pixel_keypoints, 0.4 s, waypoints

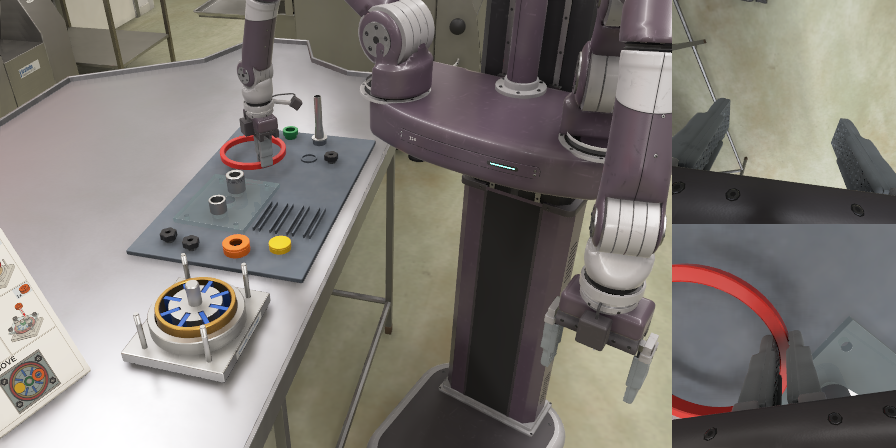R -171 -155 1599, 4 82 57, 48 48 -73, 12. L 319 185 839, 4 83 56, 79 32 -52, 94. Base. Camera 1630, -3 -83 -56

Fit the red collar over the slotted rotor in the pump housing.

R410320448414390447418394452 L770610499798748500709689500 B500500500
